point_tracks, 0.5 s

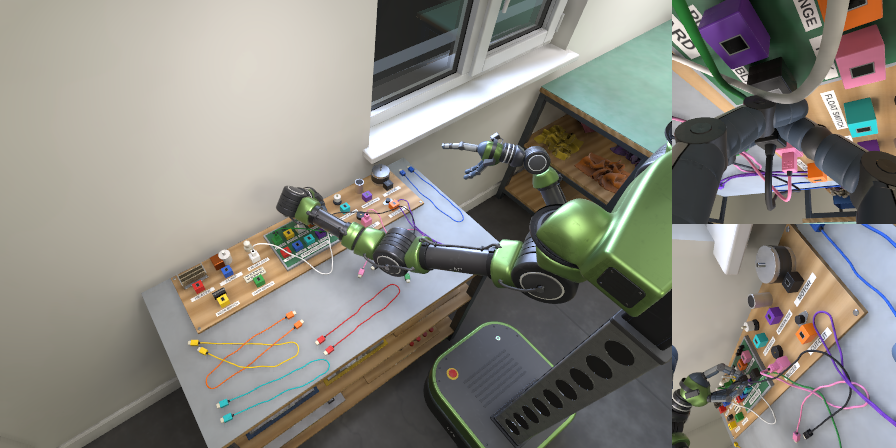R 403 -210 1373, -69 10 72, 64 54 54, 126, tips 0 -75 145, 12 74 146, -12 74 146. L -28 -18 1419, 49 47 73, -9 -81 58, 0, tips 0 4 143, 12 5 143, -12 -20 149. Base. Camera 1995, -2 -61 -79
0: (491.6, 151.7, 1.287)
1: (445.9, 145.5, 1.334)
2: (467.3, 173.1, 1.413)
3: (0.000, -0.075, 0.145)
4: (0.012, 0.074, 0.146)
5: (-0.012, 0.074, 0.146)
10: (308.0, 199.8, 1.331)
11: (326.6, 215.4, 1.425)
12: (327.1, 220.0, 1.414)
13: (0.000, 0.004, 0.143)
14: (0.012, 0.005, 0.143)
15: (-0.012, -0.020, 0.149)
base: (0.000, 0.000, 0.000)

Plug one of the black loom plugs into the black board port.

0: (491.7, 151.7, 1.286)
1: (446.0, 145.5, 1.334)
2: (467.4, 173.1, 1.412)
5: (-0.012, 0.074, 0.147)
10: (307.5, 202.0, 1.345)
11: (326.9, 217.7, 1.436)
12: (327.3, 222.3, 1.424)
13: (0.000, -0.009, 0.136)
14: (0.012, 0.010, 0.140)
15: (-0.012, 0.003, 0.140)
